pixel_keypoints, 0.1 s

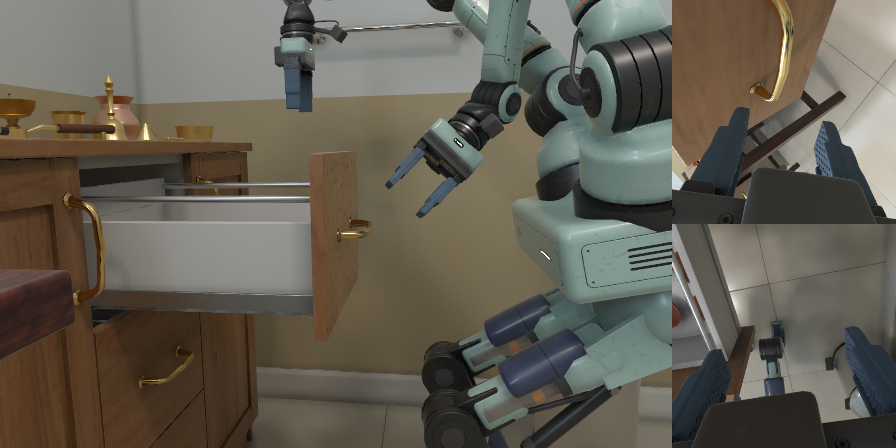R -74 -243 1068, 2 99 14, 16 -15 98, 94. L 113 -45 806, -67 70 -24, 72 69 -2, 55. Camera 457, -2 -99 -14

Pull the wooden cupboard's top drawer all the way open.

R461230500 L624360492600467490560417492
